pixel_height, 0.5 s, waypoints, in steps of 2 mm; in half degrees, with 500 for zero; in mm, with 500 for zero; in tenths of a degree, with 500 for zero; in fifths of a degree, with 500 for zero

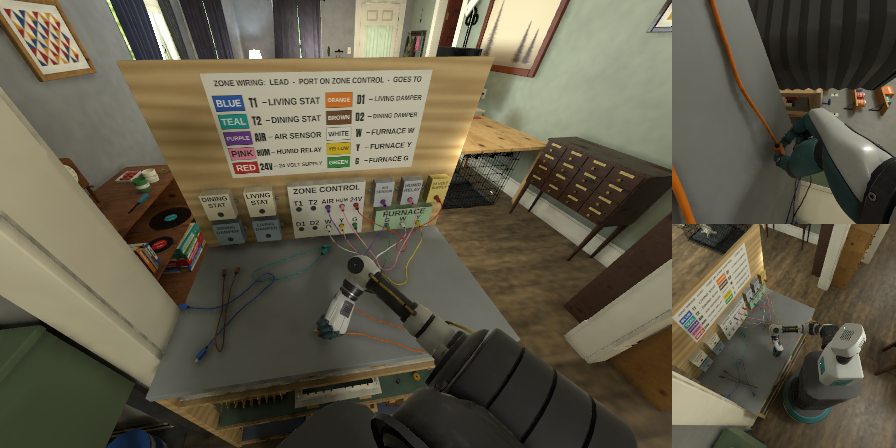R -43 681 330, -68 73 1, -3 -1 -100, 0, tips 15 36 124, 16 58 126, 6 44 69, -10 40 61, -21 39 55. Base. Head -38 39. Camera 1554, 0 63 77, 100 0 0

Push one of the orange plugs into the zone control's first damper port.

R310304455507531490500t501508498i502490497m500500495r500501496l500501497 B500500500 E500500
